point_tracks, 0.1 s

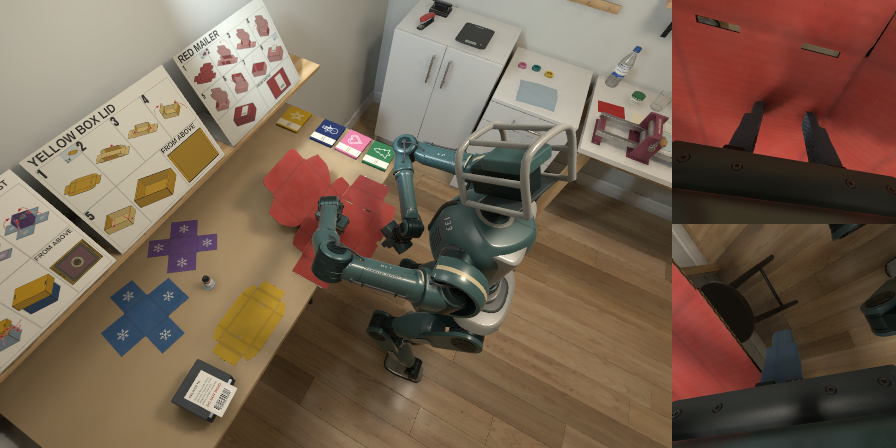R 186 74 1390, -28 29 91, 61 79 -6, 0. L -6 15 1358, 7 35 94, -87 -44 23, 44. Base. Camera 1957, 6 -55 -83
0: (398.5, 234.4, 1.280)
1: (382.8, 240.6, 1.391)
2: (386.1, 244.8, 1.390)
10: (330.7, 215.1, 1.246)
11: (325.8, 223.2, 1.365)
12: (341.0, 231.0, 1.351)
base: (0.000, 0.000, 0.000)

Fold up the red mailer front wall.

0: (398.4, 233.2, 1.275)
1: (382.6, 239.3, 1.386)
2: (385.9, 243.6, 1.385)
10: (330.6, 216.7, 1.253)
11: (325.7, 224.7, 1.372)
12: (340.9, 232.5, 1.357)
